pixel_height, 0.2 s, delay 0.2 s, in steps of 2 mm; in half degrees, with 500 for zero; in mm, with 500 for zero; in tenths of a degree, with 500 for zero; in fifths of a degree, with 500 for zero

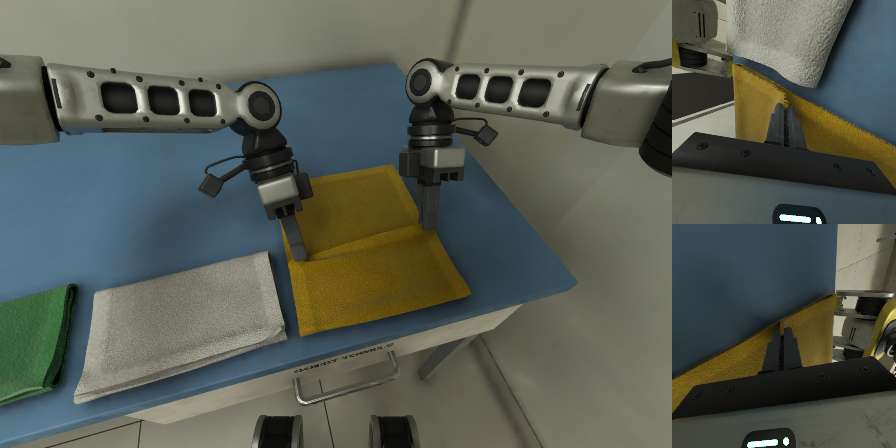R 150 392 312, 4 82 -58, 22 -57 -79, 3. L -57 392 255, 25 82 -52, -21 57 79, 3. Base. Head 0 52. Camera 1221, 0 79 62, 100 0 0

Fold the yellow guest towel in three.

R424217415504500501513 L297246415504500502513 B500500500
